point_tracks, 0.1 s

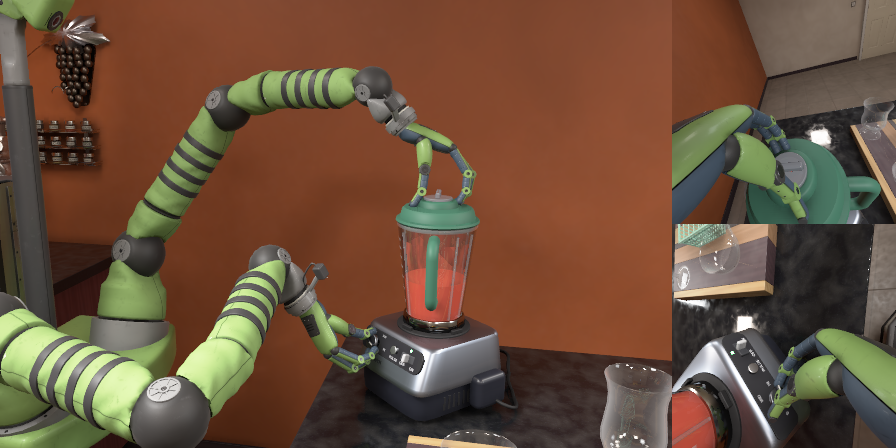R 65 226 1224, 78 25 57, 0 91 -40, 24, tips 15 22 147, 23 60 144, 6 61 143. L 192 -47 1195, 6 100 -4, -100 6 -6, 73, tips 16 4 144, 23 -83 144, 7 -84 142. Camera 619, 0 -97 -22
0: (319.5, 329.9, 1.155)
1: (368.2, 328.2, 1.233)
2: (368.8, 350.3, 1.215)
3: (0.015, 0.022, 0.147)
4: (0.023, 0.060, 0.144)
5: (0.006, 0.061, 0.143)
10: (431.5, 135.8, 1.200)
11: (411.7, 199.7, 1.192)
12: (459.6, 197.0, 1.198)
13: (0.016, 0.004, 0.144)
14: (0.023, -0.083, 0.144)
15: (0.007, -0.084, 0.142)

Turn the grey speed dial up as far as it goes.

0: (320.0, 330.7, 1.157)
1: (368.7, 333.0, 1.231)
2: (369.0, 347.5, 1.219)
3: (0.020, 0.046, 0.146)
4: (0.020, 0.045, 0.138)
5: (0.006, 0.054, 0.141)
10: (431.6, 141.7, 1.201)
11: (414.5, 205.1, 1.195)
12: (454.6, 203.6, 1.200)
13: (0.015, 0.000, 0.145)
14: (0.023, -0.077, 0.143)
15: (0.006, -0.080, 0.143)
